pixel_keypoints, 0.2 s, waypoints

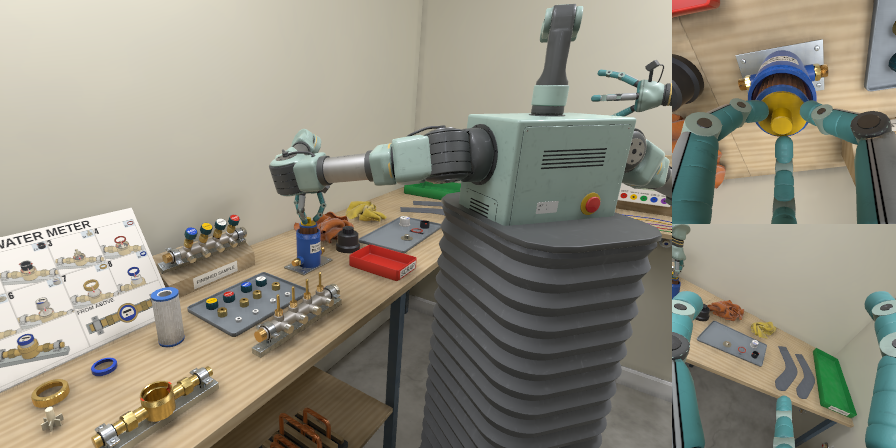R 776 -372 1186, -82 -12 57, 58 -26 78, 142, tips 0 -82 147, 71 41 147, -71 41 147. L -92 -20 1309, 0 95 32, -30 31 -90, 33, tips 0 25 146, 21 -12 147, -22 -12 146. Base. Camera 575, 0 -95 -33

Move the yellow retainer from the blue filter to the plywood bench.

R810308500 L470436500469492506473487494t500493500i492504499m507504500 B500500500
